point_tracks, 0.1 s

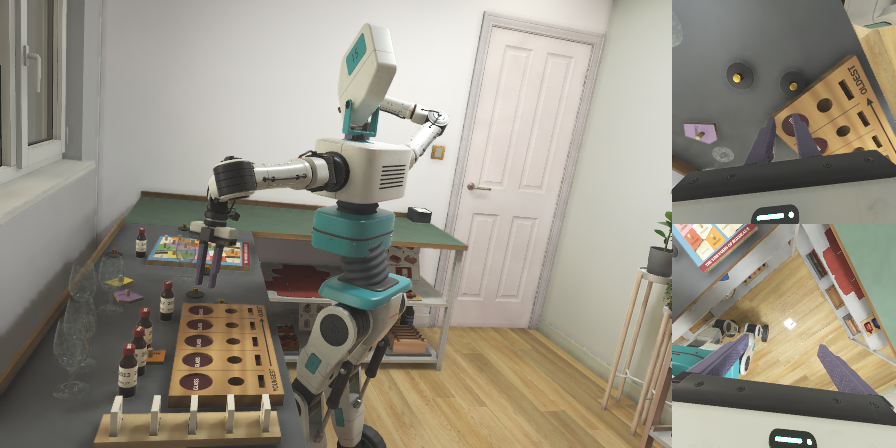R 73 -251 2028, -13 97 22, 52 -12 84, 128. L -372 166 1442, -18 98 7, 94 19 -28, 31. Base. Camera 614, 13 -97 -22
0: (357.4, 130.1, 2.002)
1: (343.9, 160.6, 1.965)
2: (362.1, 160.0, 2.090)
10: (211.3, 239.9, 1.433)
11: (212.3, 283.2, 1.435)
12: (196.8, 279.2, 1.449)
base: (0.000, 0.000, 0.000)

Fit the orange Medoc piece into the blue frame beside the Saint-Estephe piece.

0: (357.4, 130.1, 2.002)
1: (343.9, 160.6, 1.965)
2: (362.1, 159.9, 2.090)
10: (205.2, 244.9, 1.378)
11: (208.4, 289.4, 1.385)
12: (190.9, 286.1, 1.393)
